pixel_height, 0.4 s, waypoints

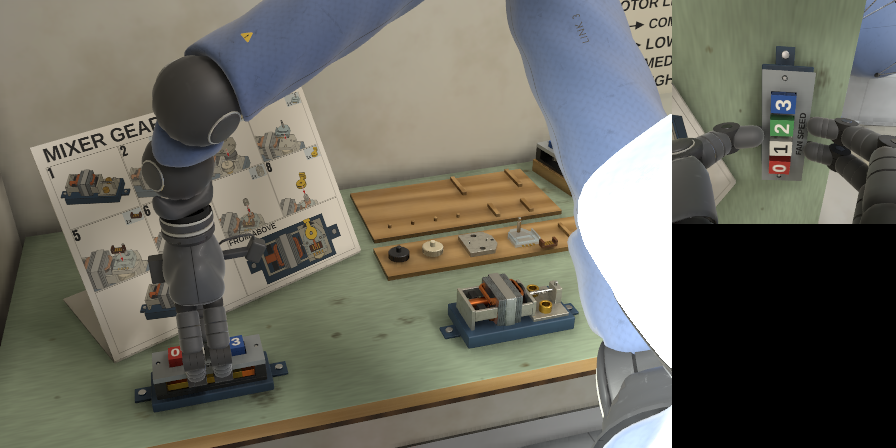R -189 617 756, -1 100 -2, 22 -1 -97, 44, tips 0 -33 157, 15 33 158, -15 33 158. Base. Camera 662, -2 50 87, 100 5 0

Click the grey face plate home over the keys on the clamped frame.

R208361036501500499485t500514496i500488498m500488498 B500500500
